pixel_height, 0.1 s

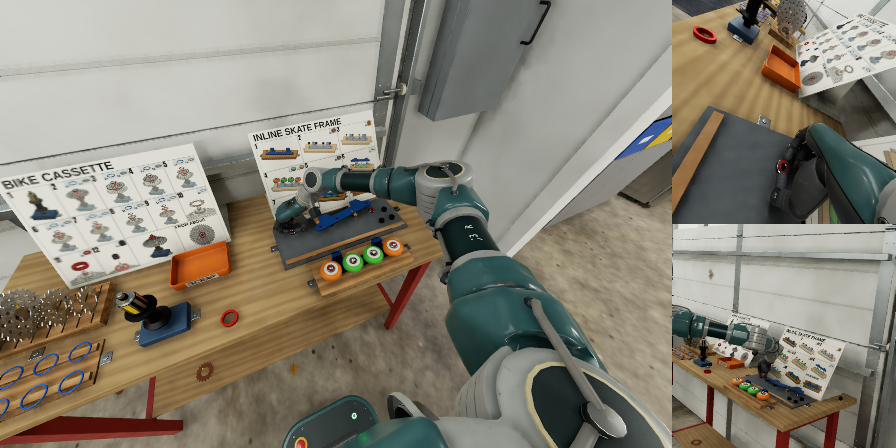R -147 573 477, 0 100 0, -100 0 -10, 8, tips 17 30 106, 18 62 107, 7 44 71, -9 40 63, -21 39 57. Base. Head -23 48. Camera 575, 0 74 67, 100 0 0

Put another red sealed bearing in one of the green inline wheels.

R291231005500500500492t501502499i501496499m500500497r500500497l501500498 B500500500 E501500
